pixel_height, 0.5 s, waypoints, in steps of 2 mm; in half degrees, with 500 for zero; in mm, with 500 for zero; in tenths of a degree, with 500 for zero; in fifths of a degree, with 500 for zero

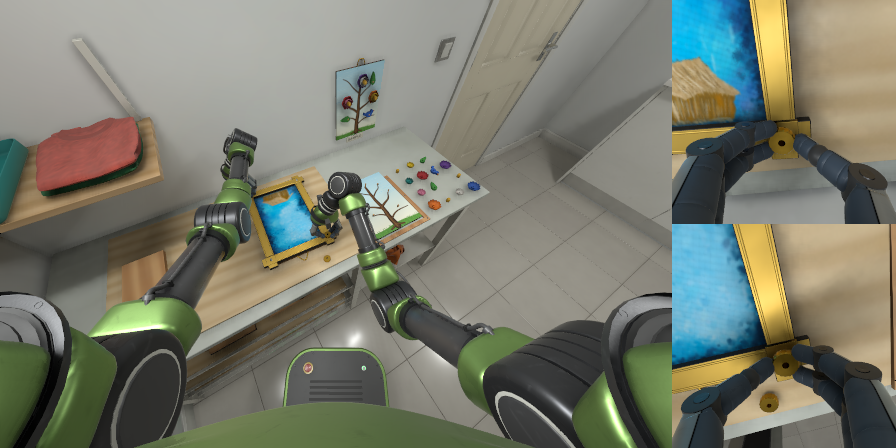R -31 682 429, 4 100 2, 95 -5 32, 15, tips 0 -17 144, 12 16 146, -12 15 146. L -366 684 627, 4 100 1, -96 4 -26, 15, tips 0 17 144, 12 -15 145, -12 -16 145. Base. Head 0 55. Camera 1538, 0 82 57, 100 0 0

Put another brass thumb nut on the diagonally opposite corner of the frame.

R326233426500501500485t500519492i500482492m500488495 L246193426500500500486t500482492i500515494m500516493 B500500500 E499497
